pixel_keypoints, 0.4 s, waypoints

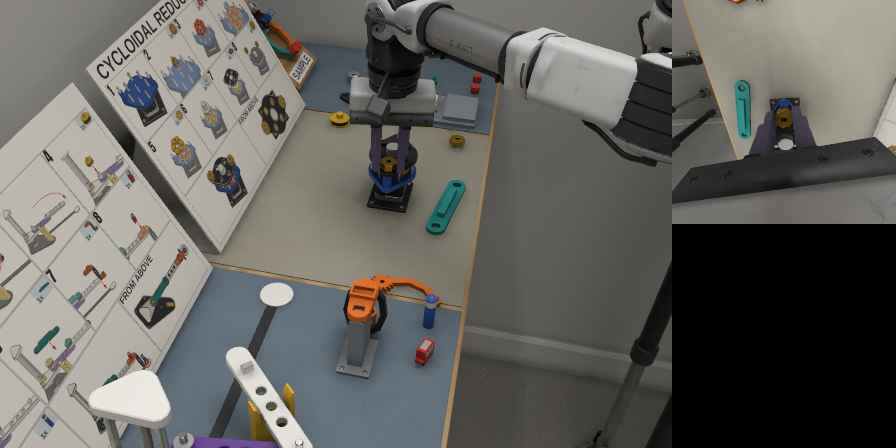R 74 -88 1068, 0 77 63, -100 -4 4, 23. Camera 697, 2 -78 -63

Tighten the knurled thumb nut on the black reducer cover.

R556293500555411495547401505
